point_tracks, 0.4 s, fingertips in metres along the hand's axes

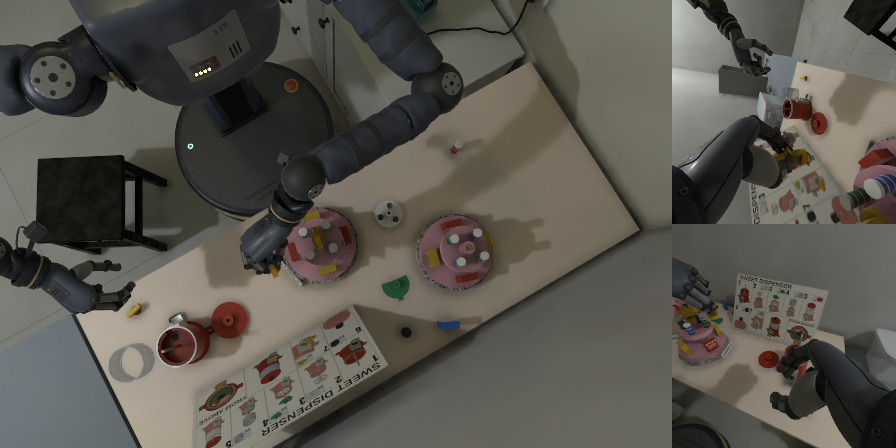R -417 105 994, 46 -14 88, 54 83 -15, 30, tips 15 24 124, 24 69 125, 7 69 125, -10 40 66, -21 39 59. L -123 77 988, 17 67 72, 95 -30 5, 4, tips 16 -39 122, 23 -59 125, 8 -58 124, -10 -42 56, -22 -42 51. Camera 1201, 0 -13 -99
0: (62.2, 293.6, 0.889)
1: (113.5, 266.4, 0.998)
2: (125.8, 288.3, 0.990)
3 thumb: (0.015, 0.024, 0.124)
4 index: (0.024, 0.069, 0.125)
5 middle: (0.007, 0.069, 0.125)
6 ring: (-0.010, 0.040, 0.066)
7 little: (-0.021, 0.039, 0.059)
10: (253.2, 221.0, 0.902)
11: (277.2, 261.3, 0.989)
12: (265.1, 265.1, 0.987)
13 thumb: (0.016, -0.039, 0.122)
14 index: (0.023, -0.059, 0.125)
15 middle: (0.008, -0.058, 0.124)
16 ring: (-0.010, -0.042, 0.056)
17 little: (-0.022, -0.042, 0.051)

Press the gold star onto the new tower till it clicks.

0: (62.2, 293.5, 0.889)
1: (113.5, 266.4, 0.998)
2: (125.8, 288.4, 0.991)
3 thumb: (0.016, 0.024, 0.124)
5 middle: (0.007, 0.070, 0.125)
10: (286.6, 219.5, 0.876)
11: (316.5, 254.9, 0.965)
12: (307.8, 261.0, 0.963)
13 thumb: (0.019, -0.066, 0.108)
14 index: (0.021, -0.043, 0.118)
15 middle: (0.005, -0.044, 0.117)
16 ring: (-0.011, -0.042, 0.056)
